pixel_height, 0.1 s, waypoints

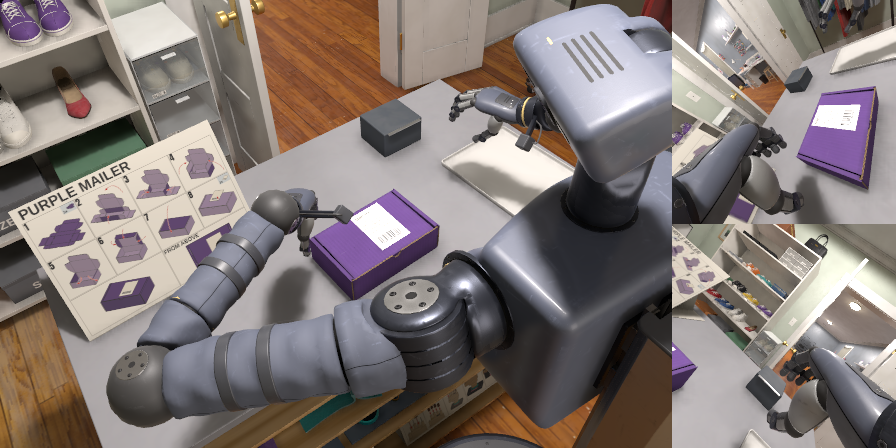R 216 795 1014, -42 83 37, -66 -56 50, 52, tips 15 13 124, 21 80 125, 4 80 126, -13 80 122, -27 83 109. L -120 806 742, 1 99 12, -9 12 -99, 68, tips 15 -5 124, 21 -88 126, 4 -88 125, -12 -89 121, -27 -91 109. Base. Camera 988, -6 73 68, 100 8 0

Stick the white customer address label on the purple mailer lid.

R466126193t500500500i500500500m500500500r500500500l500500500 L295234189501499500501t500500500i500500500m500499500r500501500l500500500 B500500500
